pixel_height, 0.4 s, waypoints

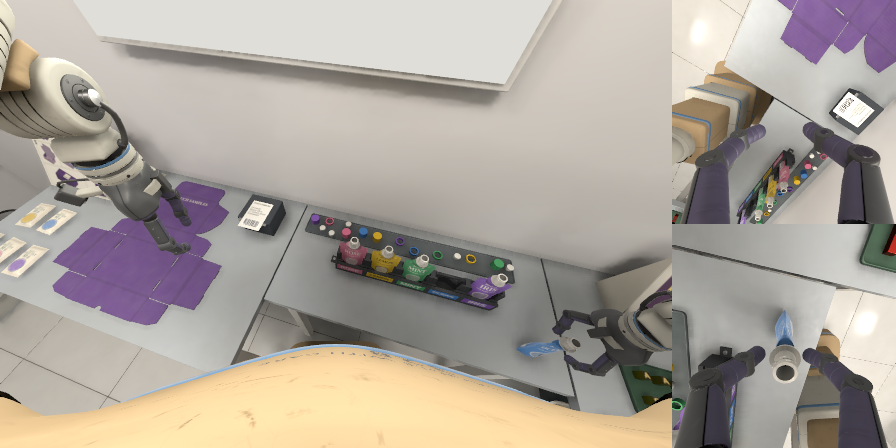R 512 565 66, 0 100 0, -12 0 -99, 40, tips 0 -29 146, 0 28 147. L -277 344 221, 0 100 0, -32 0 95, 40, tips 0 29 146, 0 -28 146. Base. Head 0 55. Camera 684, 0 82 57, 100 0 0

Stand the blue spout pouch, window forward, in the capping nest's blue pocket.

R563343116500500500499t500499500i500501500 L183231340500500500501t500501500i500499500 E500500
